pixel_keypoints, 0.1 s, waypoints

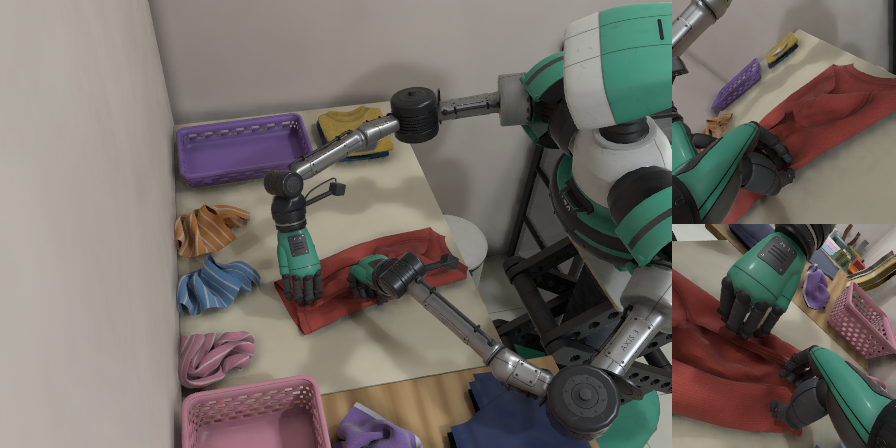R -56 122 1299, -2 63 78, 30 75 -59, 36, tips 15 24 124, 21 75 126, 4 74 126, -13 70 121, -28 72 109. L 84 142 1286, -3 68 73, 35 69 -63, 6, tips 15 -36 124, 21 -58 125, 4 -58 125, -12 -59 121, -28 -61 109. Base. Camera 1772, 0 -72 -69

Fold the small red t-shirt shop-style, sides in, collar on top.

R470525484467561487475598484t500497501i500501500m500502501r500504500l500503500 L546548501544615499538597502t500500500i500499500m499498500r500499500l500499500 B500500500
